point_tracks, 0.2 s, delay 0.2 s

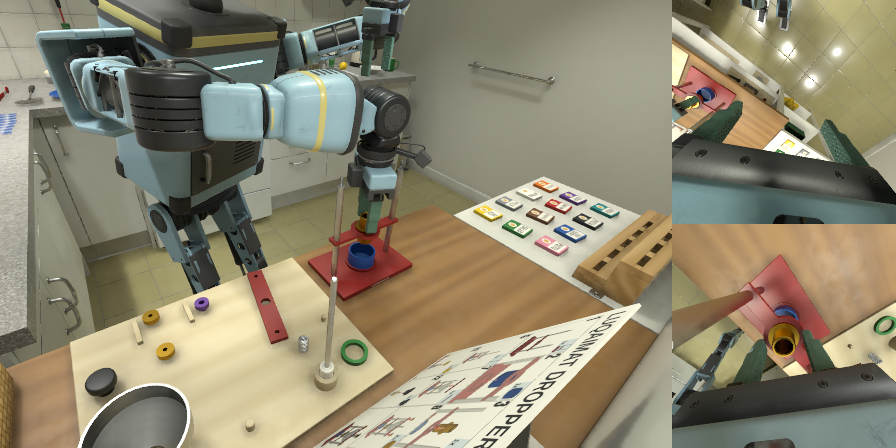R 61 -12 672, -7 83 56, 20 56 -80, 51. L 97 -377 818, -6 83 56, 48 -46 74, 110. Base. Camera 488, 6 -83 -56
0: (373.9, 160.7, 0.604)
1: (361.4, 207.7, 0.700)
2: (371.1, 227.3, 0.643)
10: (382.4, 7.4, 0.751)
11: (385.5, 63.3, 0.866)
12: (364.0, 69.8, 0.770)
base: (0.000, 0.000, 0.000)

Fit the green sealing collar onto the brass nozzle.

0: (375.8, 146.2, 0.588)
1: (362.7, 196.4, 0.684)
2: (372.7, 215.4, 0.627)
10: (382.4, 7.3, 0.751)
11: (385.5, 63.2, 0.866)
12: (363.9, 69.7, 0.770)
